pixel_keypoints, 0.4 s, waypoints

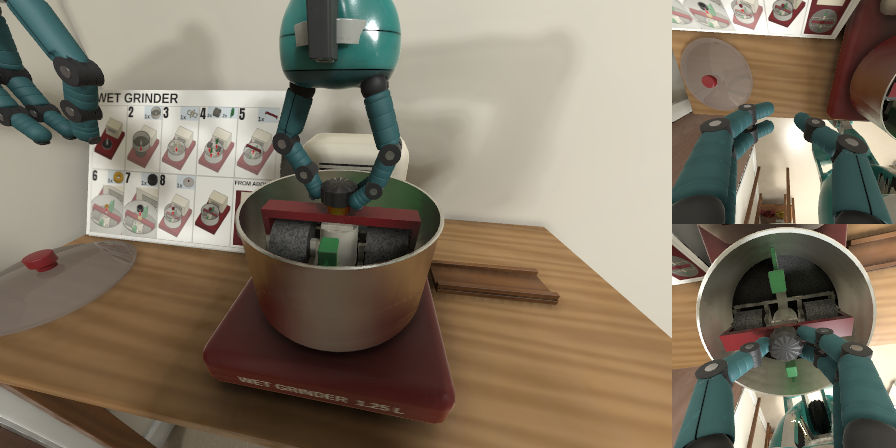R 1 -37 226, 0 85 53, 97 13 -21, 27, tips 0 -22 145, 12 22 146, -12 22 146. L -257 -95 212, 0 84 54, 99 9 -14, 22, tips 0 20 146, 12 -19 147, -12 -19 146. Base. Head -2 32. Camera 276, 0 -85 -53

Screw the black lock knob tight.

R503214494494437528509454464t500532484i500473489m500472488 L126099497246350500214348497t500501500i500500500m500500500 B500500500
